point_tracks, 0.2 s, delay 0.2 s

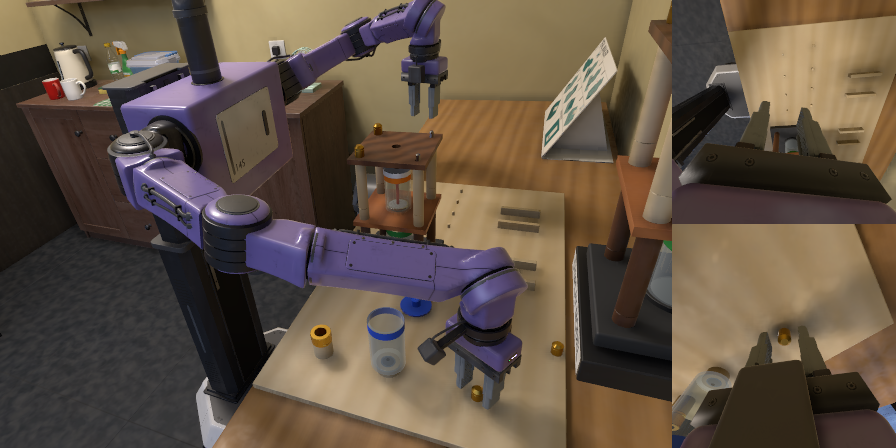R 215 248 681, 11 84 53, 60 37 -71, 38. L 211 -271 1077, 10 84 53, 79 26 -56, 38. Base. Camera 627, -10 -84 -53
0: (481.9, 330.0, 0.618)
1: (461.4, 374.8, 0.702)
2: (493.0, 398.9, 0.661)
10: (423.3, 58.0, 1.013)
11: (434.2, 111.4, 1.061)
12: (412.5, 108.5, 1.093)
base: (0.000, 0.000, 0.000)

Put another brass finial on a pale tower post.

0: (481.1, 333.3, 0.622)
1: (460.9, 377.6, 0.706)
2: (492.3, 401.7, 0.665)
10: (423.2, 58.0, 1.013)
11: (434.1, 111.4, 1.061)
12: (412.4, 108.5, 1.093)
